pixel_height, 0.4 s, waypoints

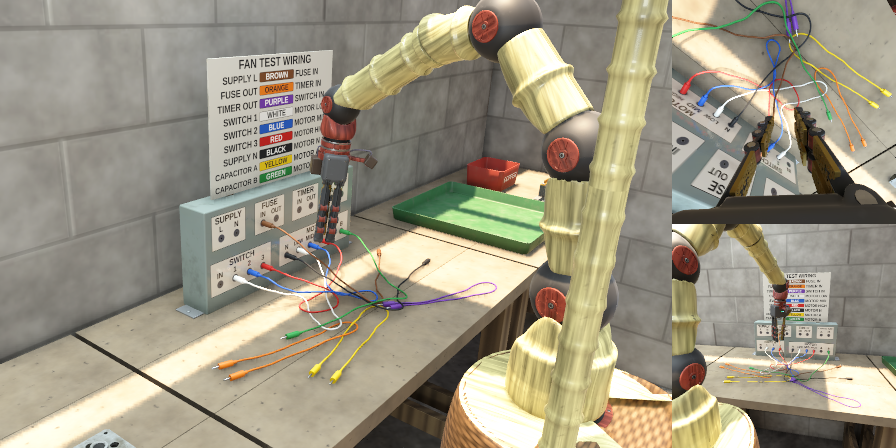R -6 492 1299, -10 100 0, 14 1 -99, 34. Base. Camera 681, 1 35 94, 100 -4 0

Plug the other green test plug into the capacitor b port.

R305251179500472497500
